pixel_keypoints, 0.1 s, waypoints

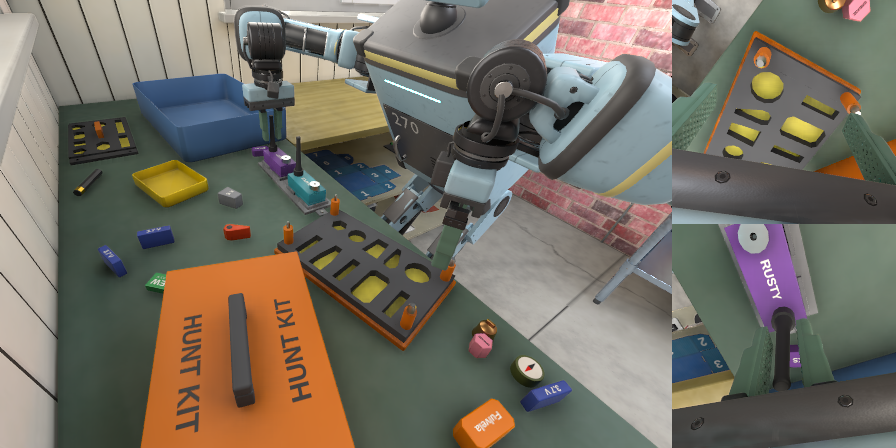R -164 -229 802, -6 78 62, -86 27 -42, 22. L 165 15 452, -6 78 62, -44 53 -72, 110. Base. Camera 419, 7 -78 -62

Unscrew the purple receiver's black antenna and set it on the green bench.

R432292501439364495432366507 L640400501602554499619480500 B500500500
